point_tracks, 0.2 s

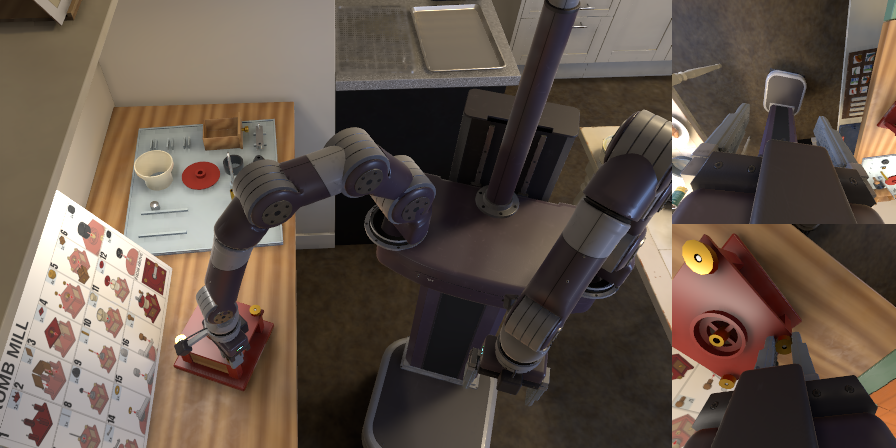R -225 286 1282, -1 62 78, 68 58 -45, 23. L 276 276 1003, 0 62 78, -96 -23 18, 94. Base. Camera 1292, 0 -62 -78
0: (223.4, 328.4, 1.188)
1: (224.9, 348.5, 1.291)
2: (237.0, 362.1, 1.272)
10: (514.8, 354.0, 0.909)
11: (464.3, 376.5, 1.014)
12: (531.9, 395.3, 0.993)
base: (0.000, 0.000, 0.000)

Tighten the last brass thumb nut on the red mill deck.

0: (223.7, 328.4, 1.188)
1: (226.2, 348.9, 1.291)
2: (236.4, 361.4, 1.273)
10: (514.8, 354.0, 0.909)
11: (464.3, 376.5, 1.014)
12: (532.0, 395.2, 0.993)
